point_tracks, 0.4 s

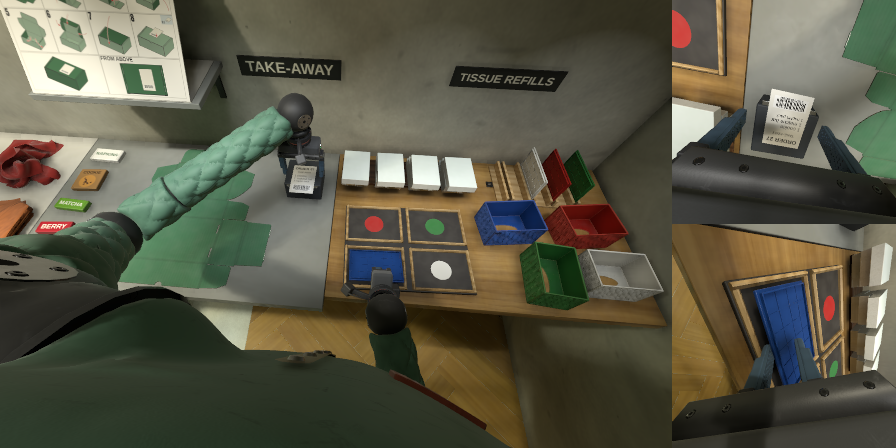R 114 147 833, 4 -22 98, 4 -98 -22, 30. L -99 -160 906, 0 53 85, -100 -8 5, 100. Base. Camera 825, 0 -53 -85
0: (380.6, 295.2, 0.716)
1: (375.2, 284.1, 0.838)
2: (376.4, 267.3, 0.827)
10: (298.3, 139.5, 0.805)
11: (282.7, 168.5, 0.909)
12: (322.0, 171.5, 0.903)
base: (0.000, 0.000, 0.000)

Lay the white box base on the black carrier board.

0: (392.8, 295.9, 0.675)
1: (384.8, 286.4, 0.798)
2: (385.1, 266.4, 0.787)
10: (298.0, 139.5, 0.804)
11: (282.5, 168.6, 0.908)
12: (321.8, 171.6, 0.902)
